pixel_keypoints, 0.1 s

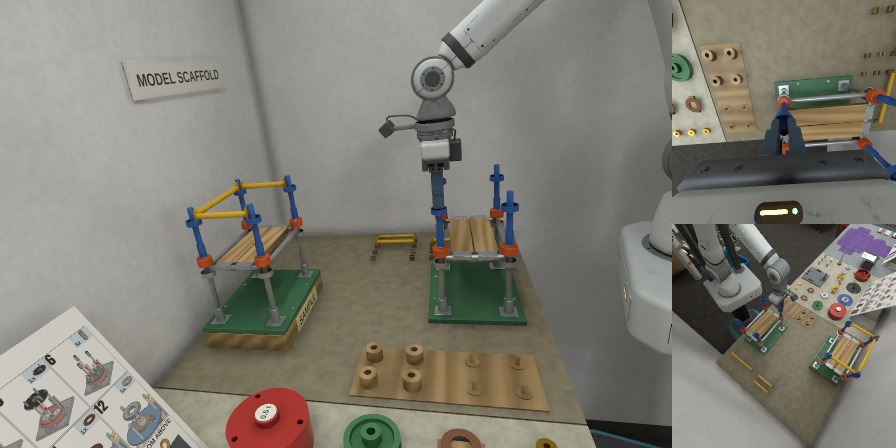R 197 -45 770, 14 93 35, 24 -37 90, 11. Base. Camera 1317, -14 -93 -35

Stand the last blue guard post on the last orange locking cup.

R597370500600468493601459506 B500500500
